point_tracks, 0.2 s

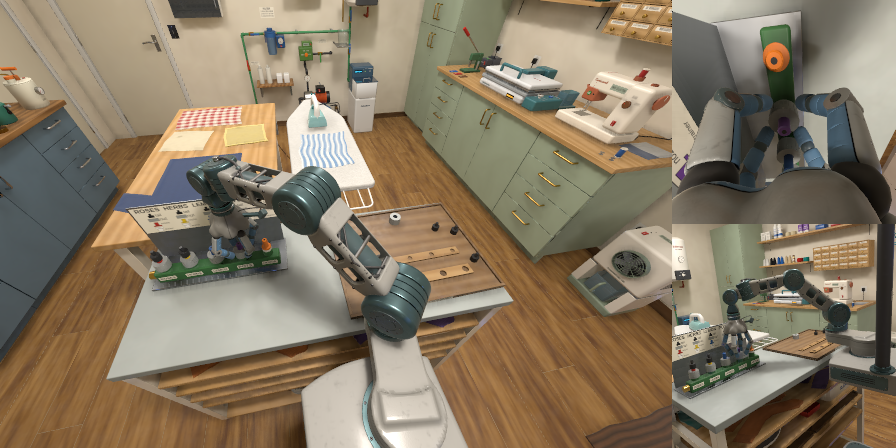R -295 72 766, 1 70 72, -64 55 -53, 48, tips 0 -34 158, 34 0 158, 0 34 157, -34 0 157. Base. Head -13 46. Camera 703, 0 -70 -72
0: (227.3, 218.9, 0.681)
1: (248.7, 239.9, 0.785)
2: (230.0, 253.2, 0.748)
3: (0.000, -0.034, 0.158)
4: (0.034, 0.000, 0.158)
5: (0.000, 0.034, 0.157)
6: (-0.034, 0.000, 0.157)
base: (0.000, 0.000, 0.000)
head: (-0.228, 0.799)

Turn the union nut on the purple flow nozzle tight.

0: (226.8, 218.9, 0.680)
1: (243.3, 239.3, 0.786)
2: (234.8, 253.8, 0.746)
3: (0.000, -0.028, 0.158)
4: (0.028, 0.000, 0.158)
5: (0.000, 0.029, 0.157)
6: (-0.029, 0.000, 0.157)
